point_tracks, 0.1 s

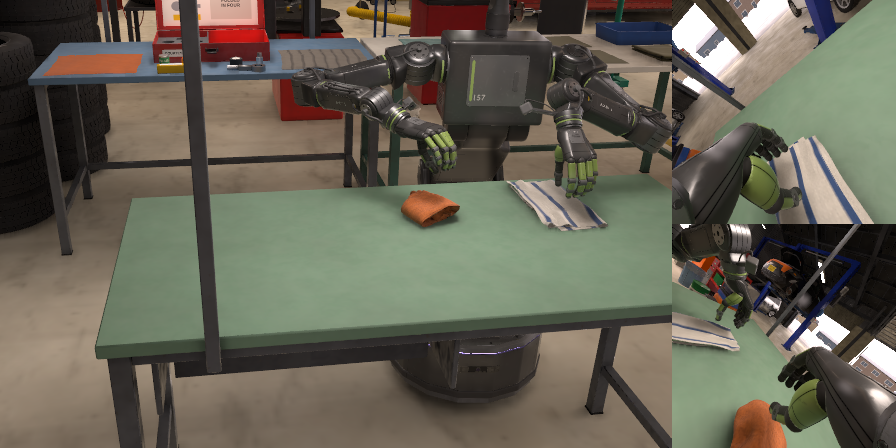R 250 -136 1704, 37 93 8, 68 -21 -71, 30, tips 15 24 124, 21 70 125, 4 69 125, -13 70 122, -28 72 109. L 544 -88 1722, -2 90 43, -15 -42 89, 54, tips 15 -12 124, 21 -81 126, 4 -81 125, -12 -82 122, -28 -84 109. Base. Camera 1529, 1 -90 -43
0: (423.0, 117.3, 1.694)
1: (433.1, 168.0, 1.721)
2: (449.7, 162.3, 1.686)
3: (0.015, 0.024, 0.124)
4: (0.021, 0.070, 0.125)
5: (0.004, 0.069, 0.125)
6: (-0.013, 0.070, 0.122)
7: (-0.028, 0.072, 0.109)
10: (572.2, 137.6, 1.670)
11: (557.4, 180.1, 1.754)
12: (570.9, 191.8, 1.689)
13: (0.015, -0.012, 0.124)
14: (0.021, -0.081, 0.126)
15: (0.004, -0.081, 0.125)
16: (-0.012, -0.082, 0.122)
17: (-0.028, -0.084, 0.109)
base: (0.000, 0.000, 0.000)

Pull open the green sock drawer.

0: (423.0, 117.3, 1.694)
1: (433.1, 168.0, 1.721)
2: (449.7, 162.4, 1.686)
10: (573.1, 144.6, 1.675)
11: (558.3, 186.6, 1.759)
12: (571.8, 198.6, 1.693)
13: (0.015, -0.013, 0.124)
14: (0.021, -0.081, 0.125)
